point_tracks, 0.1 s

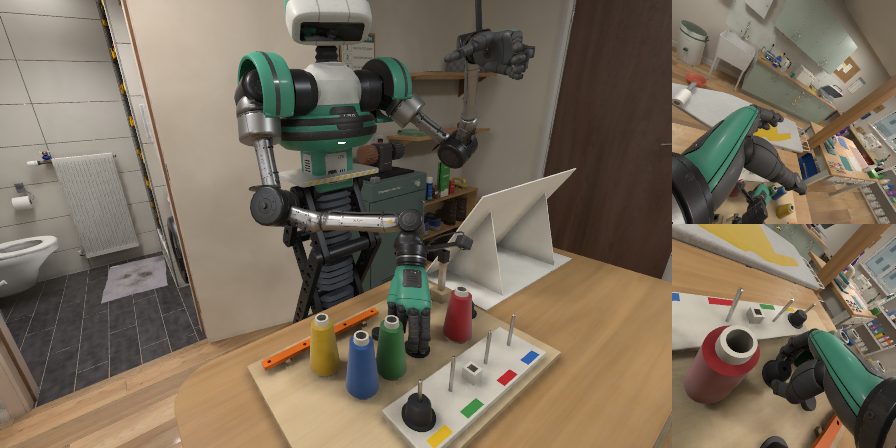R 155 220 608, 3 96 28, -21 28 -94, 28, tips 15 24 124, 24 67 125, 6 68 125, -10 40 61, -21 40 56. L 258 -298 560, -68 54 -51, -70 -26 66, 96, tips 15 12 123, 21 -106 124, 4 -106 125, -13 -107 122, -28 -104 102. Base. Camera 464, -5 -93 -36
0: (418.7, 280.7, 0.575)
1: (415.7, 330.2, 0.631)
2: (416.5, 345.8, 0.585)
3: (0.015, 0.024, 0.124)
4: (0.024, 0.067, 0.125)
5: (0.006, 0.068, 0.125)
6: (-0.010, 0.040, 0.061)
7: (-0.021, 0.040, 0.056)
10: (508.5, 37.6, 0.621)
11: (450.4, 56.7, 0.599)
12: (517.0, 50.7, 0.522)
13: (0.015, 0.012, 0.123)
14: (0.021, -0.106, 0.124)
15: (0.004, -0.106, 0.125)
16: (-0.013, -0.107, 0.122)
17: (-0.028, -0.104, 0.102)
base: (0.000, 0.000, 0.000)

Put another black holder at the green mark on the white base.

0: (418.8, 280.3, 0.574)
1: (415.9, 332.2, 0.623)
2: (416.4, 342.9, 0.592)
3: (0.016, 0.037, 0.122)
4: (0.023, 0.060, 0.124)
5: (0.006, 0.063, 0.123)
6: (-0.010, 0.040, 0.059)
7: (-0.021, 0.041, 0.054)
10: (508.4, 37.5, 0.621)
11: (450.3, 56.6, 0.598)
12: (516.9, 50.5, 0.522)
